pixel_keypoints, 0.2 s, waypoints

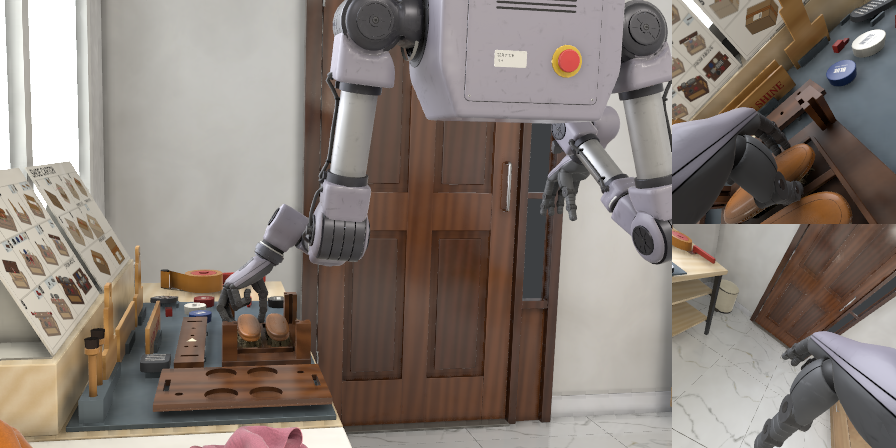R 504 -25 1543, -2 99 12, -16 -12 98, 96, tips 15 -12 123, 26 105 124, 5 106 125, -16 106 122, -40 102 103. L -194 204 1476, 8 99 7, 98 -9 15, 45, tips 16 -16 124, 23 -76 126, 5 -76 125, -12 -41 60, -27 -39 54. Base. Camera 438, 2 -99 -12

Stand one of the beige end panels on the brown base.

R724402500t500500500 L405550499424630499397635500t499498500i500500500m500500500r500501503l500501504
